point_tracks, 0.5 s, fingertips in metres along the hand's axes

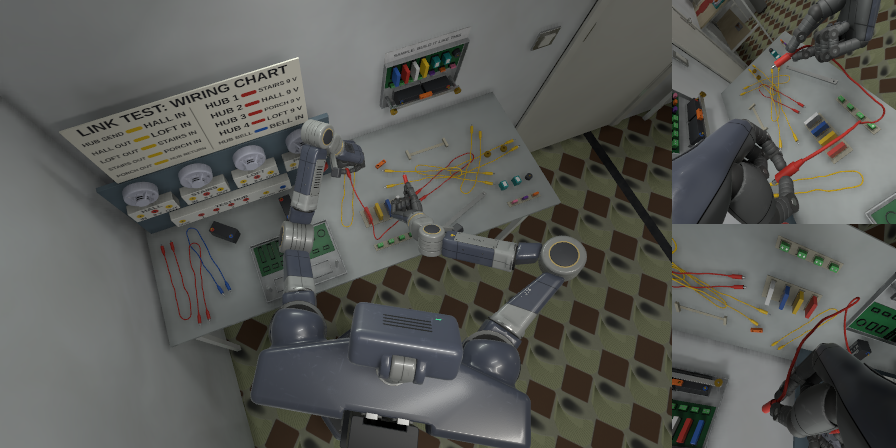R 214 -108 1268, -10 -93 36, -23 37 90, 0, tips 15 37 124, 16 54 126, 6 45 64, -10 42 57, -21 41 52. L 35 -160 1303, -14 40 91, -95 20 -24, 1, tips 18 -35 106, 19 -56 108, 7 -45 62, -10 -43 56, -22 -42 51. Base. Camera 1474, -3 -36 -93
0: (412.6, 224.2, 1.225)
1: (407.3, 185.8, 1.259)
2: (404.7, 188.8, 1.277)
3 thumb: (0.015, 0.037, 0.124)
4 index: (0.016, 0.054, 0.126)
5 middle: (0.006, 0.045, 0.064)
6 ring: (-0.010, 0.042, 0.057)
7 little: (-0.021, 0.041, 0.052)
10: (353.3, 149.6, 1.194)
11: (343.1, 171.9, 1.300)
12: (349.6, 170.7, 1.305)
13 thumb: (0.018, -0.035, 0.106)
14 index: (0.019, -0.056, 0.108)
15 middle: (0.007, -0.045, 0.062)
16 ring: (-0.010, -0.043, 0.056)
17 little: (-0.022, -0.042, 0.051)
base: (0.000, 0.000, 0.000)

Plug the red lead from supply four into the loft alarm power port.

3 thumb: (0.016, 0.044, 0.122)
4 index: (0.017, 0.045, 0.123)
10: (353.3, 149.5, 1.194)
11: (343.3, 171.7, 1.300)
12: (349.4, 170.6, 1.305)
13 thumb: (0.018, -0.039, 0.105)
14 index: (0.019, -0.051, 0.105)
15 middle: (0.007, -0.045, 0.063)
base: (-0.007, 0.014, 0.140)
